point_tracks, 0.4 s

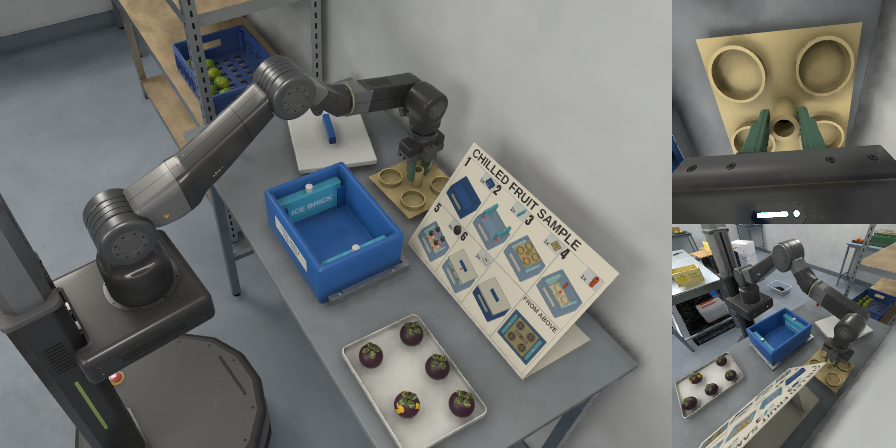R 212 -132 1566, -1 67 74, 84 -39 37, 32. Base. Camera 1130, 0 -67 -74
0: (421.5, 136.6, 1.477)
1: (408.3, 176.0, 1.556)
2: (424.0, 168.8, 1.575)
base: (0.000, 0.000, 0.000)

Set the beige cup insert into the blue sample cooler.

0: (420.0, 114.6, 1.412)
1: (411.4, 154.5, 1.498)
2: (417.8, 151.8, 1.505)
